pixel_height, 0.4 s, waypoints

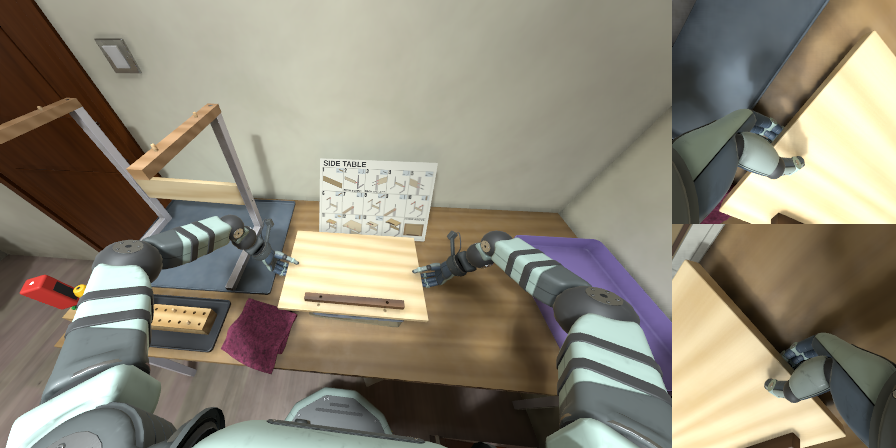R 263 676 373, -94 32 9, 32 95 -3, 21, tips 13 23 104, 18 57 106, 3 57 106, -11 58 103. L -152 675 409, 91 40 -8, 40 -92 -5, 25, tips 13 -21 105, 17 -58 106, 3 -58 106, -11 -59 103. Base. Head 6 48. Camera 718, -1 75 66, 100 1 0

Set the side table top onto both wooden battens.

R416272052500500500483t500506500i500498499m500500499r501499499 L292263051500500489482t500493500i500501499m500501499r500500500 B500500500
